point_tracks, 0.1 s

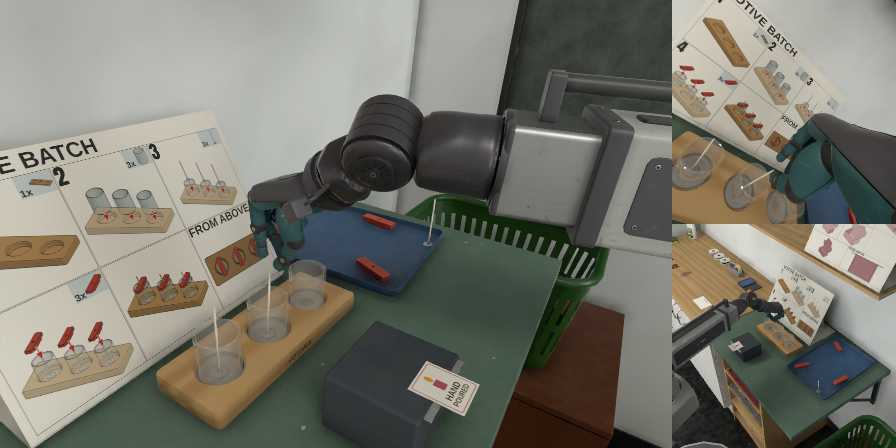R -83 37 568, -18 81 56, -72 -50 48, 4, tips 15 31 122, 18 59 122, 5 41 107, -9 31 79, -18 32 70. Camera 426, 5 -90 -43
0: (280.4, 169.3, 0.501)
1: (275.8, 257.5, 0.563)
2: (263.4, 247.3, 0.574)
3: (0.015, 0.031, 0.122)
4: (0.018, 0.059, 0.122)
5: (0.005, 0.041, 0.107)
6: (-0.009, 0.031, 0.079)
7: (-0.018, 0.032, 0.070)

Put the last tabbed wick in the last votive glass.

0: (301.7, 158.2, 0.523)
1: (295.5, 243.4, 0.586)
2: (286.4, 235.2, 0.597)
3: (0.015, 0.035, 0.121)
4: (0.016, 0.056, 0.121)
5: (0.006, 0.036, 0.087)
6: (-0.009, 0.032, 0.077)
7: (-0.018, 0.033, 0.070)
